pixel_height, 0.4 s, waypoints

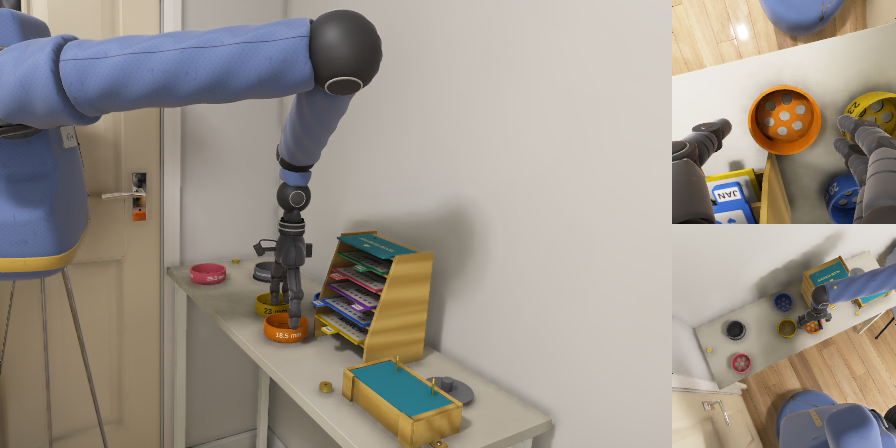R -83 471 1224, -1 100 0, -29 0 96, 128, tips 0 -76 177, 15 75 178, -15 75 178. Base. Camera 541, 1 21 98, 100 -7 0

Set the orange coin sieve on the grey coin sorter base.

R287320035500500500488t500506500i500491500m500491500 B500500500
